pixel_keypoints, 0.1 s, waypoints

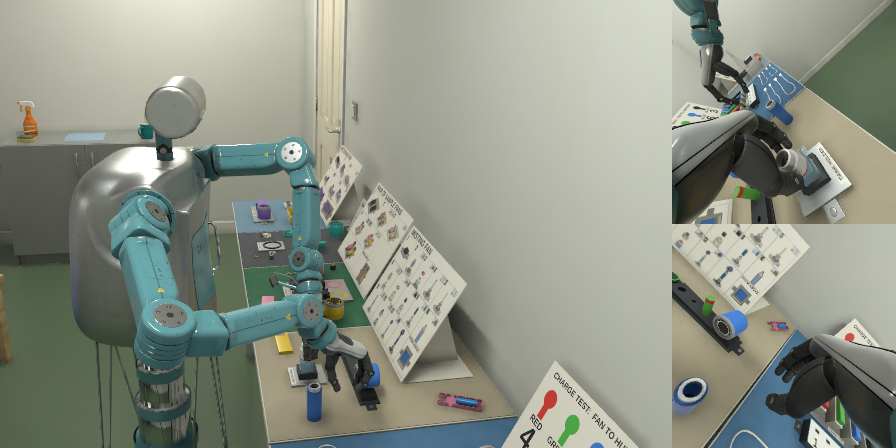R 24 342 1388, -2 94 33, 96 -7 26, 28, tips 16 25 124, 24 68 125, 6 68 125. L -71 312 1621, -2 95 32, -23 -32 92, 40, tips 15 -20 124, 24 -74 126, 6 -74 126. Base. Camera 920, 2 -94 -34

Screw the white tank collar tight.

R511663500498740500523735501t500499500i500500500m500501500 L471620501464681493480690509t500500500i500500500m500500500 B500500500
